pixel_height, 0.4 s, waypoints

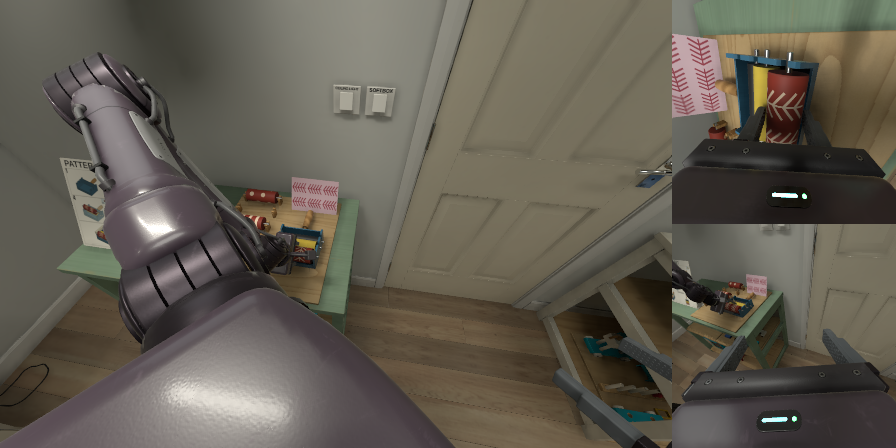R 335 346 68, -29 42 86, 95 2 31, 110. L -134 630 436, 11 82 57, -14 58 -81, 53. Base. Camera 689, 0 75 66, 100 0 0

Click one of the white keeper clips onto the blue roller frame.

R601365344500500500500 L289252090499498499500 B500500500
